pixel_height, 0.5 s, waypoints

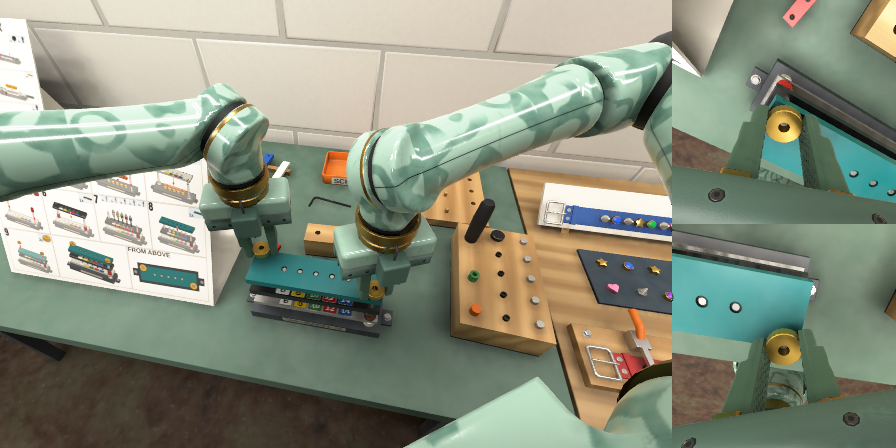R 56 392 225, 0 100 -2, 97 0 23, 25. L -118 393 298, 0 100 0, 99 0 13, 27. Base. Head -22 49. Camera 525, 0 75 66, 100 0 0

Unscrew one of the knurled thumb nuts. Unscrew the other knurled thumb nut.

R374286133500507501511 L260246132500506500510 B500500500 E499500
